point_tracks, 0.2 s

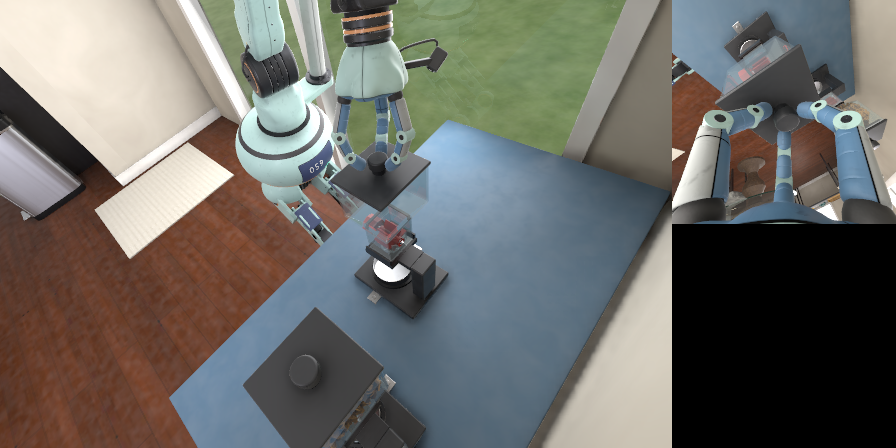R 61 -98 484, 14 82 55, -31 57 -76, 34, tips 0 -24 146, 22 13 147, -22 13 147. Base. Camera 686, -22 -59 -78
0: (369.7, 66.8, 0.418)
1: (380.4, 148.4, 0.505)
2: (372.3, 163.7, 0.463)
3: (0.000, -0.024, 0.146)
4: (0.022, 0.013, 0.147)
5: (-0.022, 0.013, 0.147)
base: (0.000, 0.000, 0.000)

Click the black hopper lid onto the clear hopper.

0: (369.9, 66.3, 0.417)
1: (380.7, 147.7, 0.505)
2: (372.3, 163.6, 0.462)
3: (0.000, -0.026, 0.146)
4: (0.023, 0.013, 0.147)
5: (-0.023, 0.013, 0.147)
